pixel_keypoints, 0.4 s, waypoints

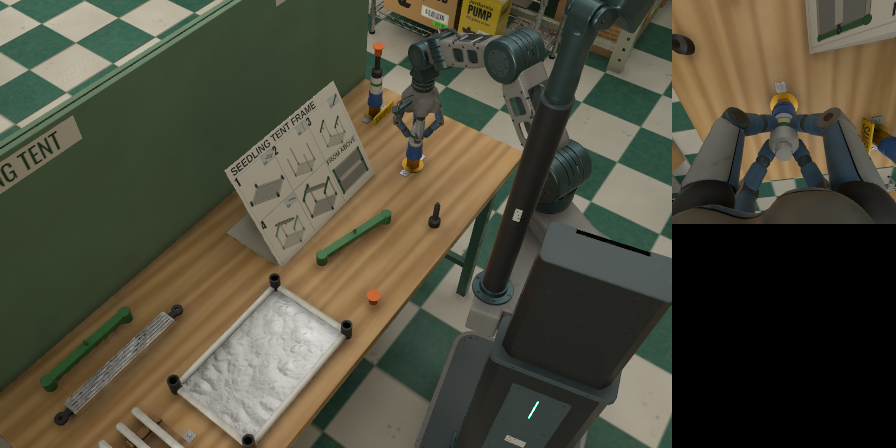R 225 -255 1774, 0 64 77, 3 -77 63, 30, tips 0 -24 157, 24 0 157, 0 24 157, -24 0 157. Base. Camera 1336, 0 -64 -77

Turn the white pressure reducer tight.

R584311500575365506584359495t500512495i481500492m500480491r519500492 B500500500
